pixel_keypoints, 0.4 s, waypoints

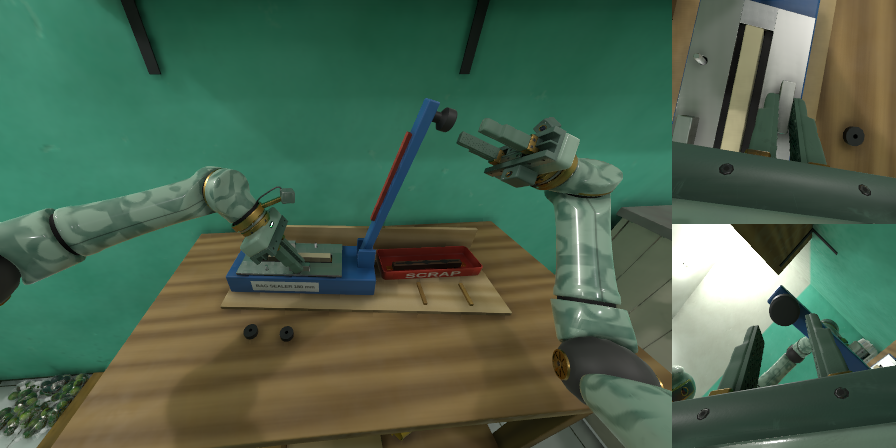R 225 -144 360, -92 -36 -12, -12 -1 99, 40. L -84 86 486, 56 70 45, -3 56 -83, 11. Base. Head 1 34. Camera 434, 0 -83 -56

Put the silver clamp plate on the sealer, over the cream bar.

R699409502 L421502504458577475463545530 B500500500
